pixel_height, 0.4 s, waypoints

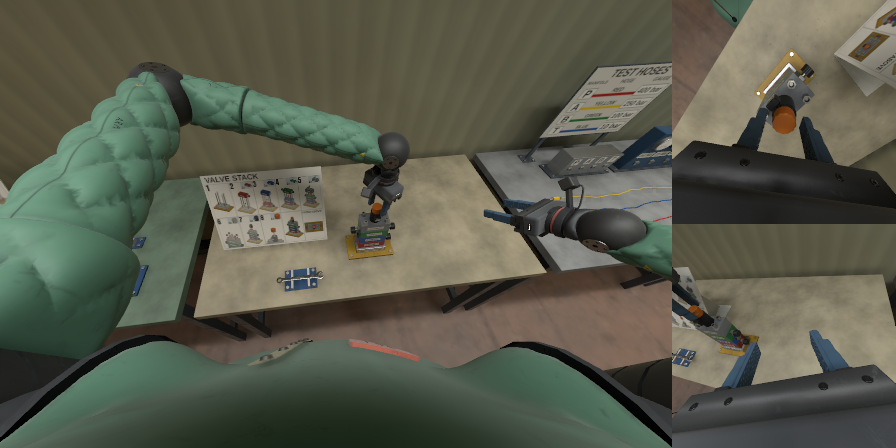R 451 490 388, -38 57 73, 89 0 46, 70. L 129 554 447, 0 100 0, -60 0 80, 46. Base. Head 1 55. Camera 808, 0 82 57, 100 0 0

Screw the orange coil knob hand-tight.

R498207318 L375192320500481500535 B500500500
